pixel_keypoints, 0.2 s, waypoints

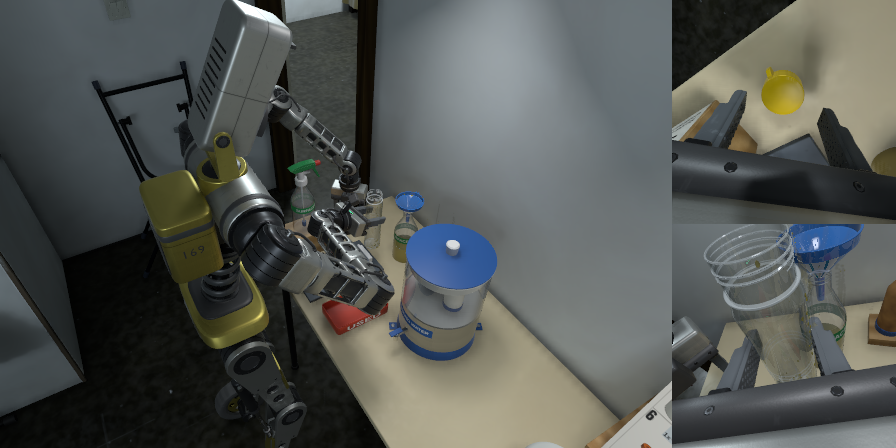R 116 -27 1451, 76 -13 64, 59 55 -59, 47. L 44 -33 1641, 1 73 68, 96 18 -20, 72. Base. Camera 1151, -1 -73 -68

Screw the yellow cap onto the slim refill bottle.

R508493500532477498544493502 L512450509 B500500500
